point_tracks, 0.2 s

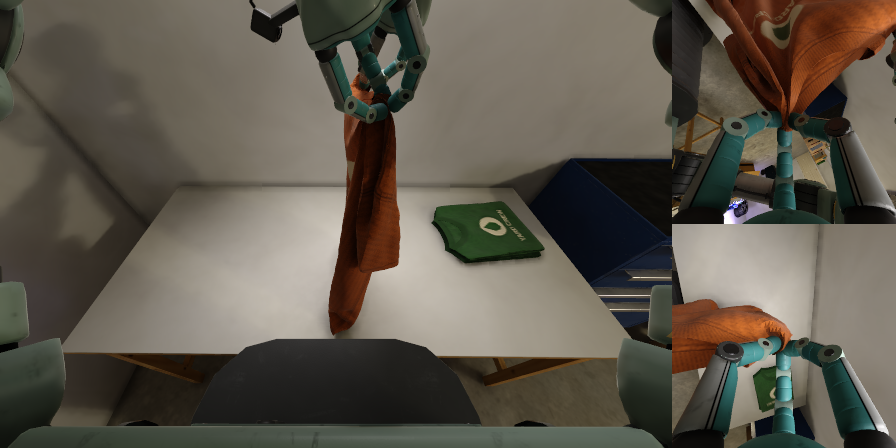R 58 -264 413, -26 36 90, 48 -76 44, 1, tips 0 -12 145, 3 4 142, -7 3 143. L 59 -139 265, 47 42 77, -15 -82 54, 3, tips 0 11 144, 9 -2 143, -7 -3 143. Base. Head 0 48. Camera 1542, 0 -67 -75
0: (401.7, -7.0, 0.305)
1: (364.8, 79.6, 0.408)
2: (369.5, 74.3, 0.417)
3: (0.000, -0.012, 0.145)
4: (0.003, 0.004, 0.142)
5: (-0.007, 0.003, 0.143)
10: (337.9, -29.4, 0.172)
11: (383.4, 97.5, 0.271)
12: (388.8, 108.0, 0.259)
13: (0.000, 0.011, 0.144)
14: (0.009, -0.002, 0.143)
15: (-0.007, -0.003, 0.143)
base: (0.000, 0.000, 0.000)
head: (0.001, 0.836)

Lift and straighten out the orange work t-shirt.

0: (382.1, -31.9, 0.288)
1: (346.8, 65.5, 0.390)
2: (354.9, 57.4, 0.403)
3: (0.000, 0.007, 0.133)
4: (-0.014, -0.008, 0.127)
5: (0.015, -0.009, 0.127)
10: (295.0, -91.0, 0.152)
11: (358.3, 68.9, 0.255)
12: (364.5, 82.5, 0.238)
13: (0.000, -0.007, 0.133)
14: (-0.014, 0.008, 0.127)
15: (0.015, 0.009, 0.126)
head: (-0.001, 0.836)
